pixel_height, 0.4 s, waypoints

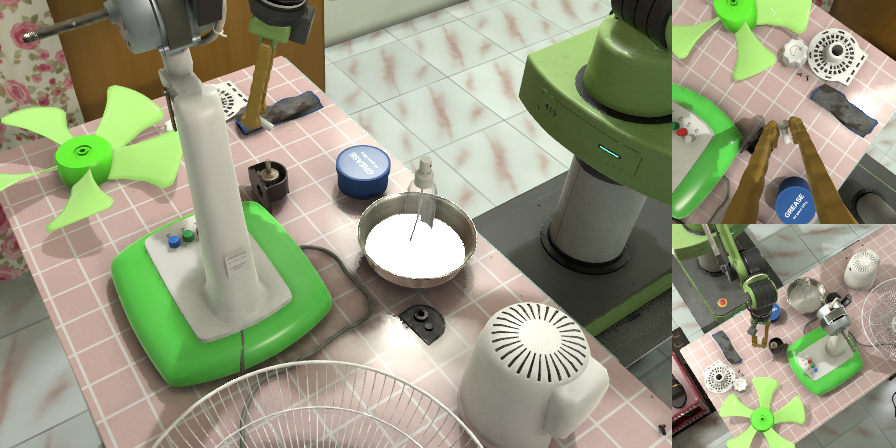R -112 539 736, -25 96 8, 17 -4 98, 14. Camera 643, 0 72 69, 100 0 0

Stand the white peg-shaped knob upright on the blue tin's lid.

R308112111509493551486
